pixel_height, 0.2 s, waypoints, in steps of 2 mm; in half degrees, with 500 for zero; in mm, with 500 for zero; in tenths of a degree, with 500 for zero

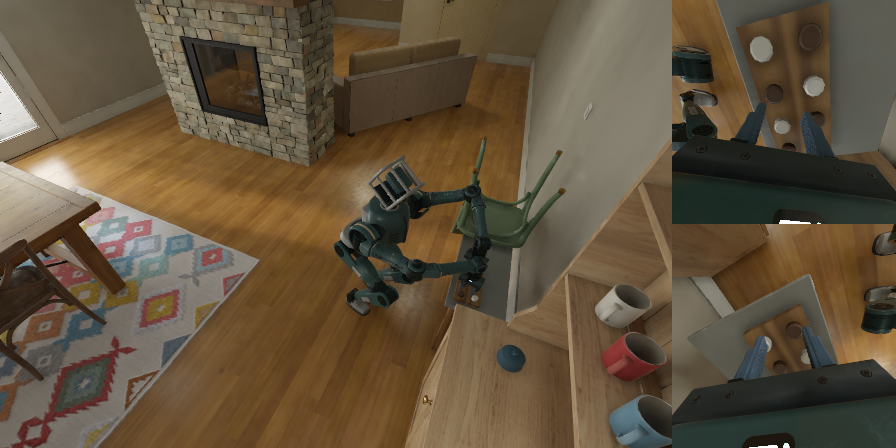R 669 1354 934, 0 100 0, -78 0 62, 50. L 737 1357 1071, 0 100 0, 66 1 -75, 50. Base. Camera 2033, 0 69 73, 100 0 0

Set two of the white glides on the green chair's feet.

R465289340500500500500 L470268339500500500500 B536499523
